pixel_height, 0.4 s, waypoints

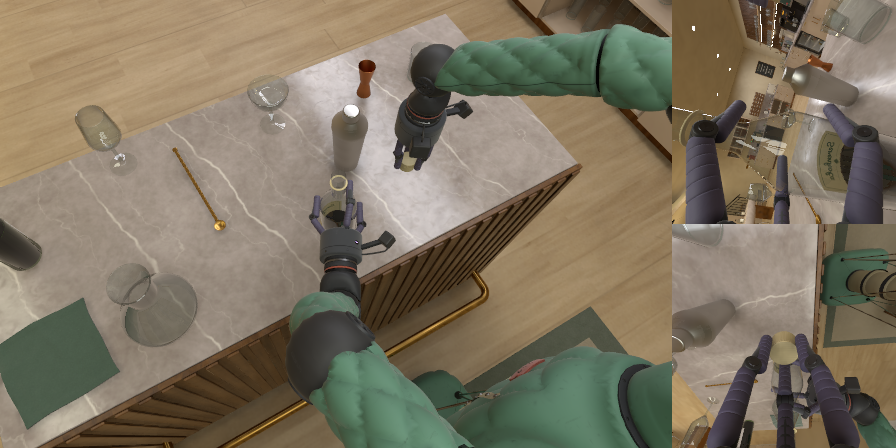R 171 774 504, 0 100 0, 83 0 -56, 32. L 42 839 456, 2 1 100, 73 69 -2, 93. Camera 1047, 3 91 42, 100 -4 0

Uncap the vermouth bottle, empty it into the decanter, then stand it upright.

R413185138501538500469 L278230230500499454491
